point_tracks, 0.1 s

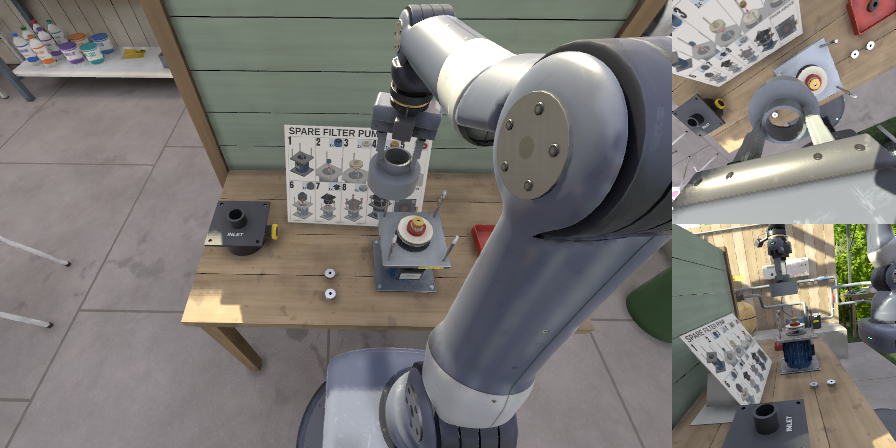R 120 -129 602, -1 59 81, 96 22 -15, 54. Base. Camera 799, 0 -59 -81
0: (408.1, 102.5, 0.505)
1: (377.1, 154.2, 0.608)
2: (414.5, 161.4, 0.597)
base: (0.000, 0.000, 0.000)

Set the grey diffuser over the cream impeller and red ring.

0: (436.7, 116.8, 0.506)
1: (403.6, 167.0, 0.607)
2: (436.6, 172.6, 0.598)
